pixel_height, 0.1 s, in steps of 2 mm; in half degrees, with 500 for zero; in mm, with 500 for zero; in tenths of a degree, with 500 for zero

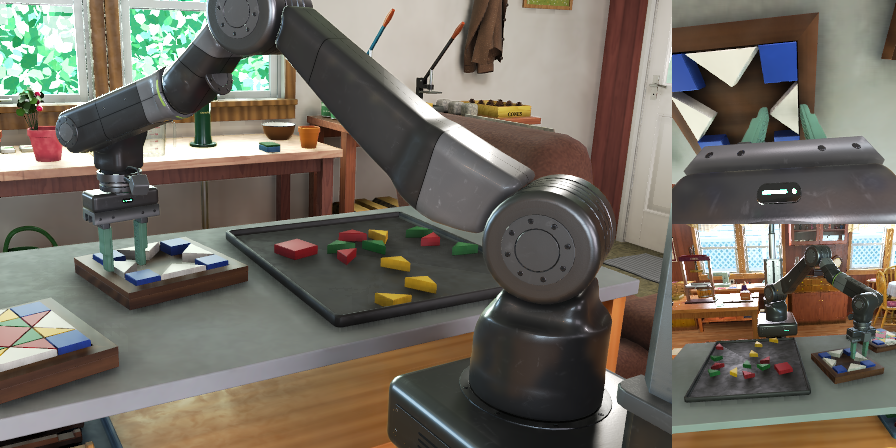R -341 372 1099, 0 100 0, -75 0 -66, 45. Base. Camera 1278, 1 26 96, 100 -2 0

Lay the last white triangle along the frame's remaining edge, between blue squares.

R124258454500500500510
